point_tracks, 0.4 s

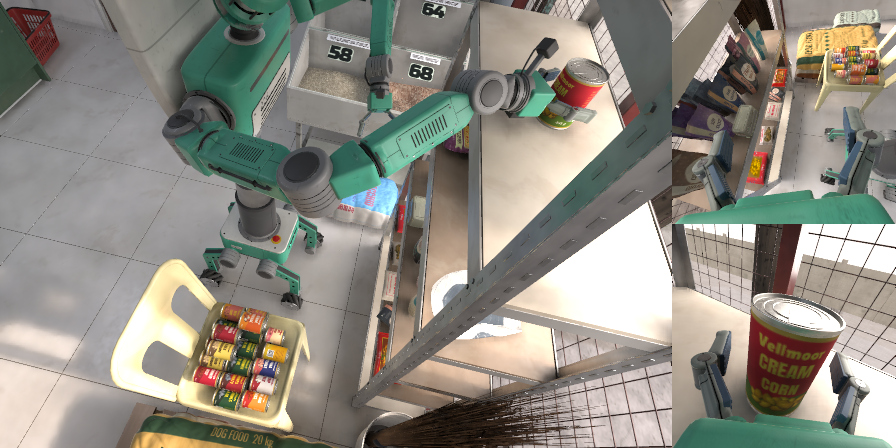R 459 -251 698, 96 -8 28, 21 83 -51, 108. L 144 -289 1183, 2 99 11, -99 4 -13, 116. Base. Camera 1844, 9 -53 -84
0: (521.1, 92.0, 0.665)
1: (554.1, 73.3, 0.731)
2: (590.5, 115.9, 0.665)
10: (378.6, 97.6, 1.170)
11: (358.6, 135.3, 1.174)
12: (398.9, 135.2, 1.192)
base: (0.000, 0.000, 0.000)

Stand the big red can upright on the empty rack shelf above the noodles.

0: (485.8, 90.3, 0.641)
1: (523.2, 71.1, 0.707)
2: (557.8, 115.0, 0.642)
10: (378.7, 97.6, 1.170)
11: (358.7, 135.3, 1.174)
12: (399.0, 135.2, 1.192)
